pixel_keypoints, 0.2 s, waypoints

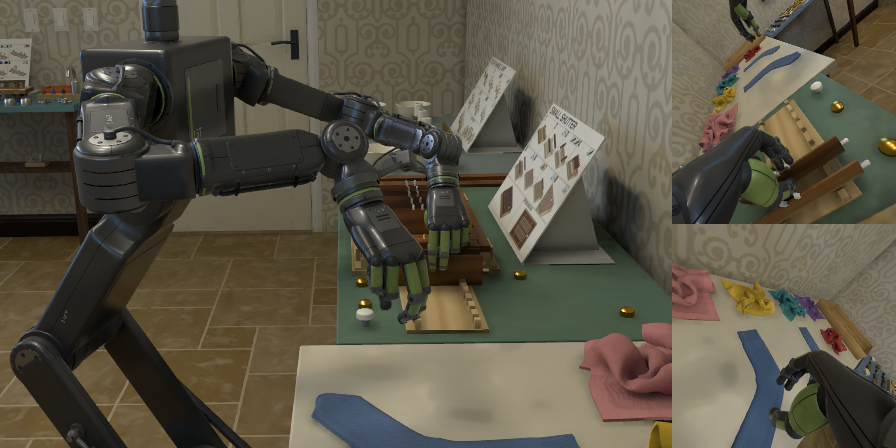R 81 109 1096, 2 95 30, 57 24 -79, 32, tips 15 24 124, 24 70 125, 6 70 125, -10 40 67, -21 39 59. L 191 70 1575, 2 95 31, 1 -31 95, 16, tips 15 -31 124, 24 -63 125, 6 -62 125, -10 -40 66, -22 -39 59. Base. Camera 588, -2 -95 -30

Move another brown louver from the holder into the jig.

R560492500547611502573631498t500500500i500500500m500500500r500500500l499500500 L601463500598550498600558502t500496500i500504500m500504500r500500500l500500500 B500500500
